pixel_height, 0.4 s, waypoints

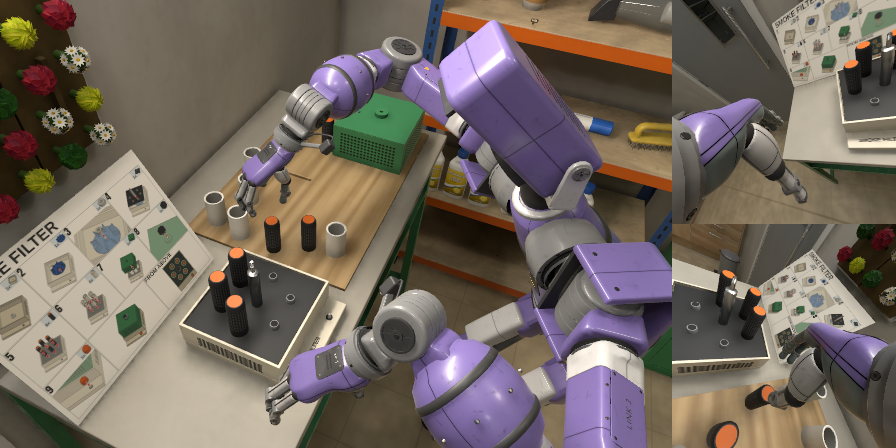R -119 716 748, -1 100 0, -88 -1 -48, 56, tips 15 11 124, 24 82 125, 7 82 125, -10 40 65. L -3 679 315, 0 100 0, 99 0 12, 96, tips 15 12 123, 21 -106 124, 4 -106 125, -13 -107 122. Base. Camera 882, 3 72 70, 100 -4 0

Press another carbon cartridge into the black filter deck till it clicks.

R270210131500497499501t500500500i500500500m500500500 L316395202 B500500500
